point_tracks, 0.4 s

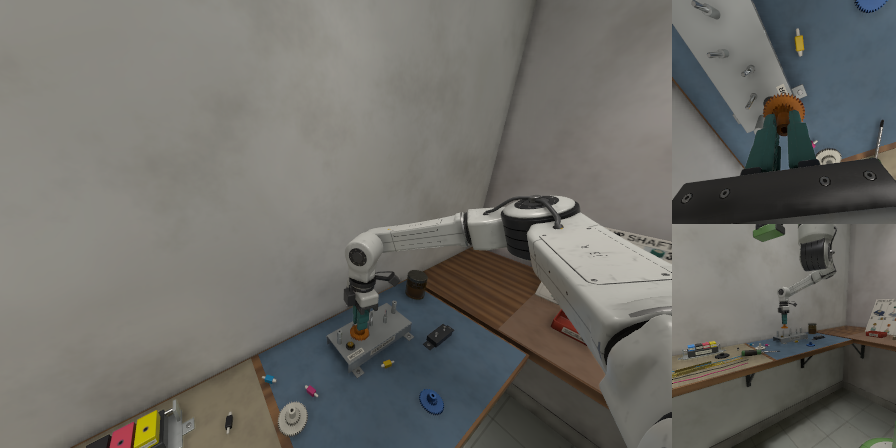R 68 275 628, 0 93 36, 35 34 -88, 14. Base. Camera 1526, 0 -93 -37
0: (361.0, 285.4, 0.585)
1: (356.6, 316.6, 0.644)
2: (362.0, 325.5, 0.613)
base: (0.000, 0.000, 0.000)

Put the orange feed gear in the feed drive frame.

0: (354.4, 277.4, 0.636)
1: (351.8, 308.3, 0.690)
2: (354.7, 312.8, 0.672)
